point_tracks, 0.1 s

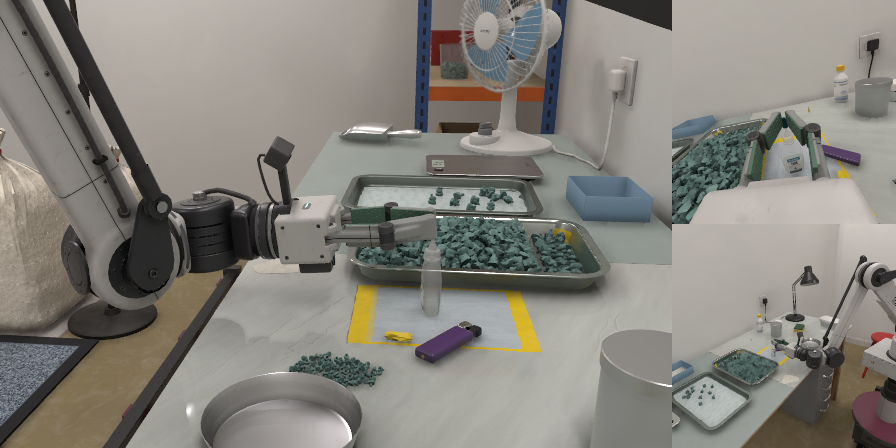R 96 0 694, 98 -5 -18, -16 36 -92, 7. Base. Camera 1074, -1 -95 -32
0: (315.4, 227.5, 0.716)
1: (426.3, 218.2, 0.706)
2: (425.6, 227.1, 0.682)
base: (0.000, 0.000, 0.000)

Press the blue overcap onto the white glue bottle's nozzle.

0: (315.5, 230.1, 0.717)
1: (426.2, 221.8, 0.704)
2: (425.6, 228.7, 0.686)
